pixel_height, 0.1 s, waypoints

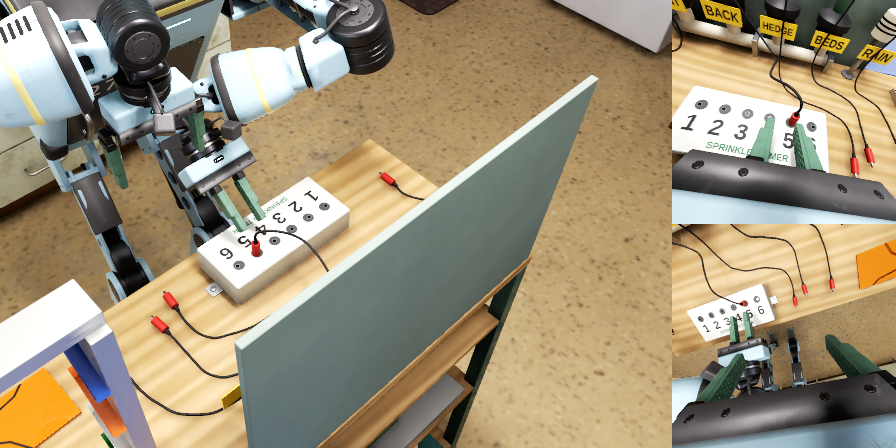R -218 709 712, 0 100 0, -78 0 -63, 110. L -108 887 761, 54 63 -56, -72 1 -69, 27. Camera 981, 3 76 65, 100 -4 0

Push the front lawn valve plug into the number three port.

R160158272500500500500 L268195107520500519504
